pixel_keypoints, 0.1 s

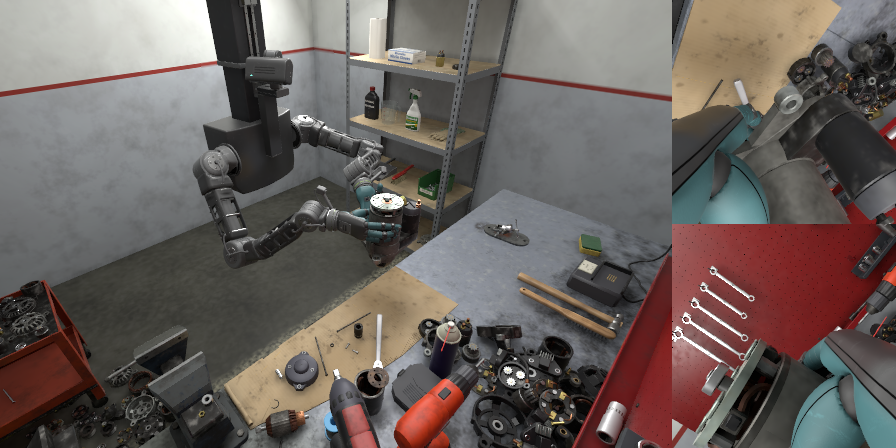R 143 -18 972, 94 -20 26, 33 53 -78, 87, tips 11 -1 125, 20 106 124, 3 96 126, -14 98 122. L 140 -28 1035, 23 28 -93, -8 -95 -30, 96, tips 15 36 106, 21 -131 106, 4 -130 108, -12 -131 104. Base. Camera 1768, -2 -83 -56

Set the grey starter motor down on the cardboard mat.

R510498493543473488558497500t506535500i500477506m501486499r500495501 L535468486546448485548506479t500500500i500521511m502514507r499500500 B494501514
